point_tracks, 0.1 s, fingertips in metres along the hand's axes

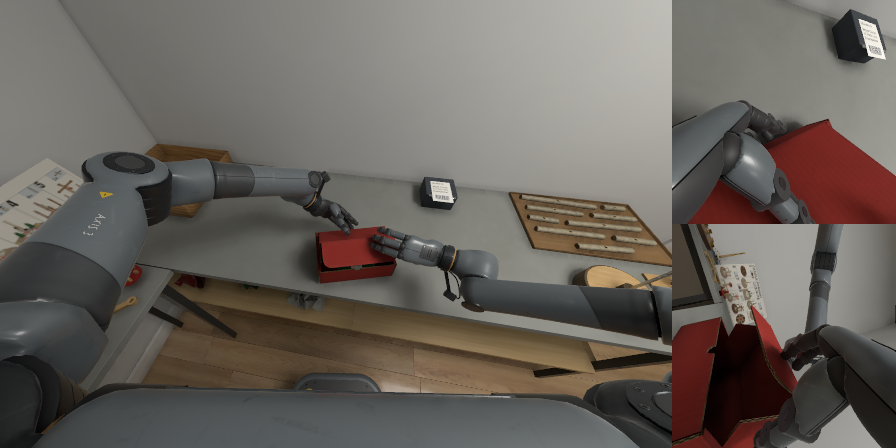R 149 60 633, -50 -18 85, -81 -24 -53, 86, tips 17 -4 124, 28 100 124, 6 97 125, -17 93 121. L 45 12 721, 68 74 -1, -21 18 -96, 96, tips 16 15 121, 29 -104 124, 6 -109 124, -18 -109 120. Base. Head 1 52. Camera 1468, 0 -62 -78
0: (422.8, 257.5, 0.532)
1: (399.8, 247.7, 0.661)
2: (374.1, 240.6, 0.605)
3 thumb: (0.017, -0.004, 0.124)
4 index: (0.028, 0.100, 0.124)
5 middle: (0.006, 0.097, 0.125)
6 ring: (-0.017, 0.093, 0.121)
10: (323.9, 199.2, 0.722)
11: (346.1, 230.4, 0.665)
12: (351.5, 223.4, 0.777)
13 thumb: (0.016, 0.015, 0.121)
14 index: (0.029, -0.104, 0.124)
15 middle: (0.006, -0.109, 0.124)
16 ring: (-0.018, -0.109, 0.120)
base: (0.000, 0.000, 0.000)
head: (0.020, 0.899)

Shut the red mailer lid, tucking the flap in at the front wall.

0: (421.5, 258.2, 0.529)
1: (402.4, 244.6, 0.658)
2: (373.6, 241.4, 0.608)
3 thumb: (0.017, -0.006, 0.124)
4 index: (0.028, 0.097, 0.125)
5 middle: (0.006, 0.098, 0.124)
6 ring: (-0.018, 0.098, 0.121)
10: (324.2, 199.3, 0.722)
11: (346.4, 230.7, 0.665)
12: (351.6, 223.6, 0.777)
13 thumb: (0.017, 0.015, 0.121)
14 index: (0.029, -0.108, 0.122)
16 ring: (-0.019, -0.109, 0.120)
